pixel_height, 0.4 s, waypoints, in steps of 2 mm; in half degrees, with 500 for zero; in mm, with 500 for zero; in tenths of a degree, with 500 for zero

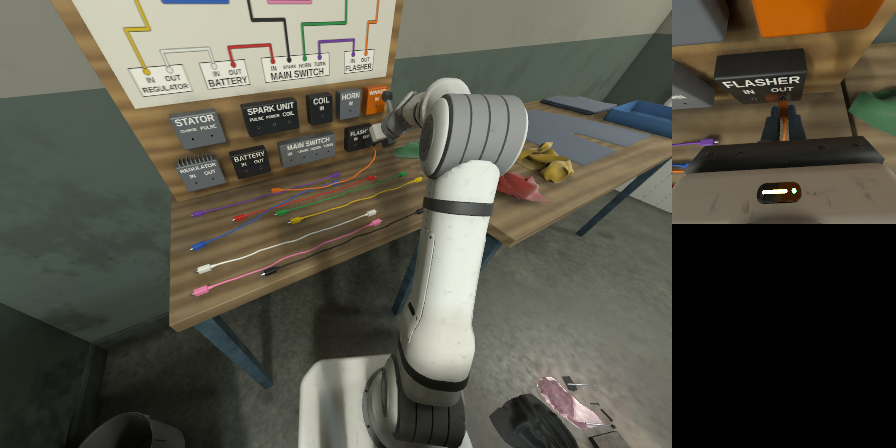R 126 357 775, -33 70 63, 88 -1 47, 11. Base. Camera 1255, 0 70 71, 100 0 0

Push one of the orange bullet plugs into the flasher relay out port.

R368141449500501501489 B500500500
